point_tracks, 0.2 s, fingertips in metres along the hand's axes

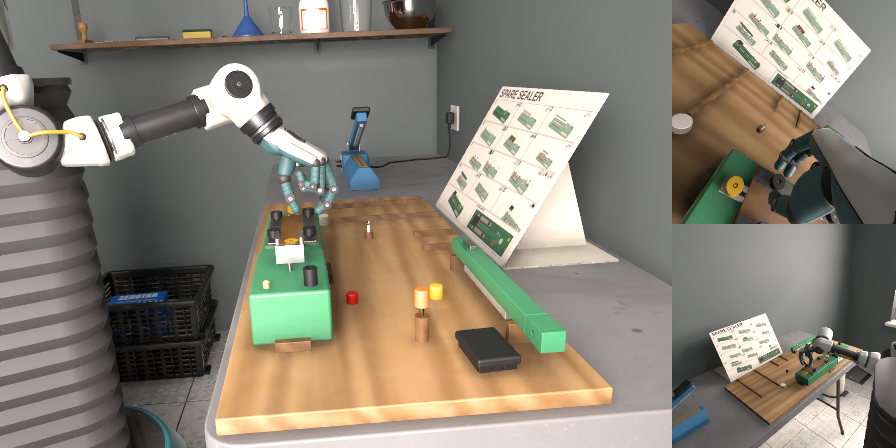R -48 -31 934, 5 97 25, 100 -5 0, 24, tips 15 27 124, 24 66 125, 6 66 126, -10 41 65, -22 39 58. Base. Camera 315, -5 -96 -27
0: (302.3, 133.5, 0.904)
1: (293.8, 205.3, 0.934)
2: (319.7, 204.0, 0.934)
3 thumb: (0.015, 0.027, 0.124)
4 index: (0.024, 0.066, 0.125)
5 middle: (0.006, 0.066, 0.126)
6 ring: (-0.010, 0.041, 0.065)
7 little: (-0.022, 0.039, 0.058)
base: (0.000, 0.000, 0.000)

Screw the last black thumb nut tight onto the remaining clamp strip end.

0: (302.8, 133.9, 0.903)
1: (295.2, 206.8, 0.925)
2: (318.9, 203.0, 0.944)
5 middle: (0.006, 0.066, 0.125)
6 ring: (-0.010, 0.040, 0.066)
7 little: (-0.021, 0.039, 0.060)
